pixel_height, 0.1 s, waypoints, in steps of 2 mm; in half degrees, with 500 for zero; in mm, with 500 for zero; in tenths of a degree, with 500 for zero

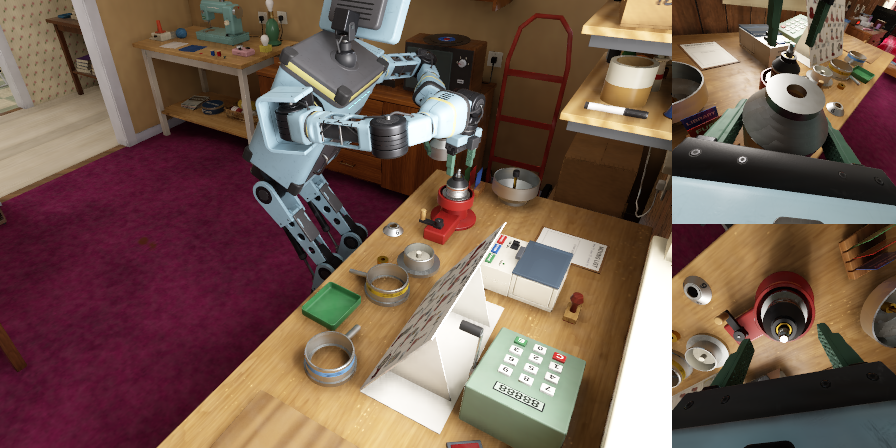R 364 732 1319, -1 100 0, 78 1 62, 83. L 346 765 1498, 8 33 -94, -100 -1 -9, 85. Base. Camera 1687, -2 58 81, 100 3 0

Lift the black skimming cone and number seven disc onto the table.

R458171467500500500500 L442149462501500500485 B500500500
